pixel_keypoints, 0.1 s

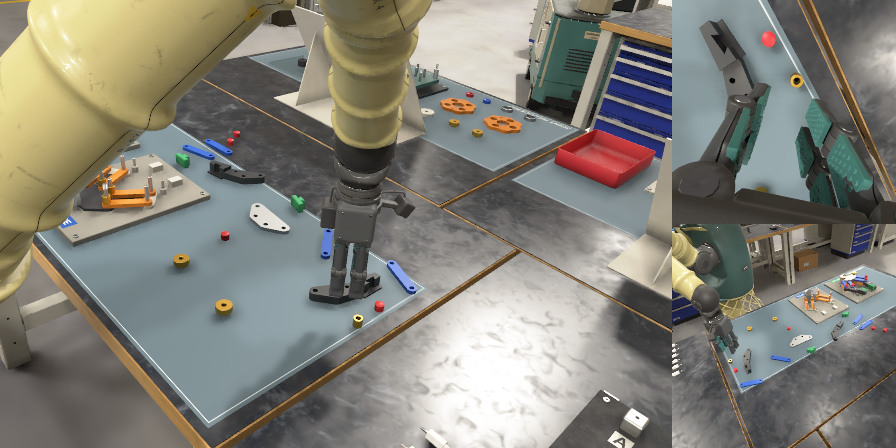R 18 81 914, -9 84 54, -7 54 -84, 38. Base. Camera 648, 9 -84 -54

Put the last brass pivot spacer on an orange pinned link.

R535492493527574493526609493 B500500500
